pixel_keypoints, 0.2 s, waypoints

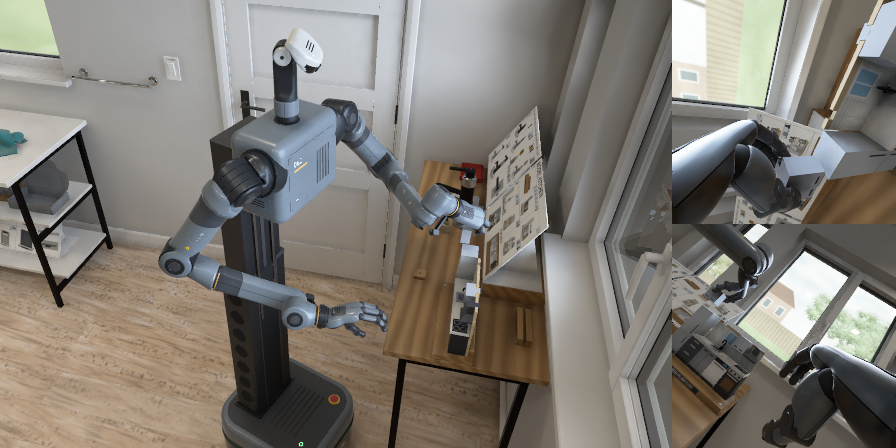R 101 285 1620, 70 58 42, 72 -55 -44, 63, tips 17 7 124, 27 86 125, 6 86 125, -16 86 121. L 419 12 1822, 16 26 95, -97 -16 21, 36, tips 17 -18 123, 26 -71 125, 6 -71 125, -13 -42 57. Base. Camera 2240, 2 -80 -61

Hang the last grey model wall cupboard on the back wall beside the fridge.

R505618500525660499545641501t500500500i500500500m500500500r500500500 L639506474629519475643523476t501486497i500506499m500508498r500501501 B500500500
